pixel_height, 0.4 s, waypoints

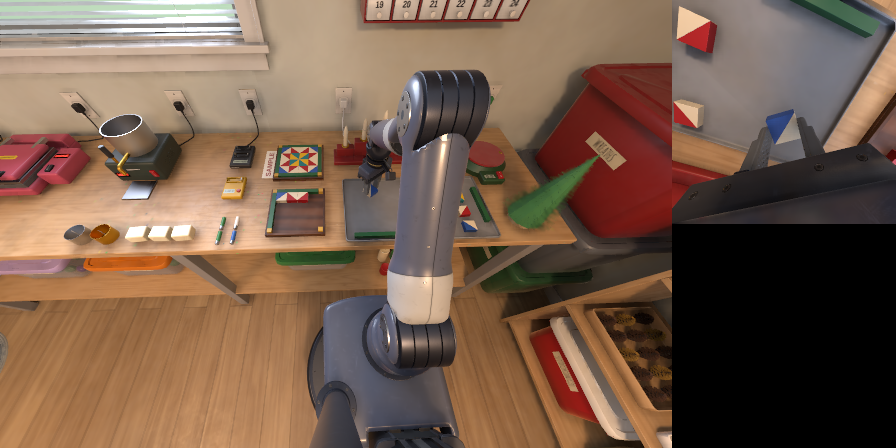R 128 613 550, 0 100 1, -77 0 -64, 39. Base. Camera 687, 0 84 54, 100 0 0

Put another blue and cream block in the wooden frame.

R336186073500433500497 B500500500
